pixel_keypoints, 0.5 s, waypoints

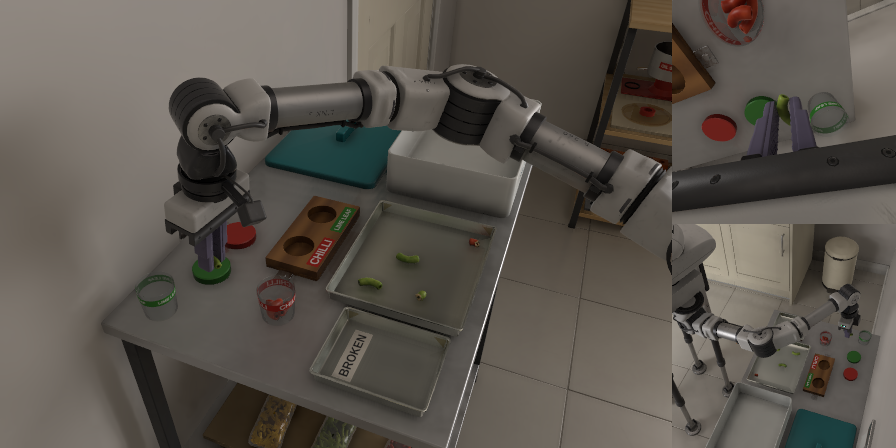R -171 45 797, -10 75 65, -50 52 -69, 14. Base. Camera 616, -1 -79 -62

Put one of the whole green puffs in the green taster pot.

R306456486321549487309570488 B500499500
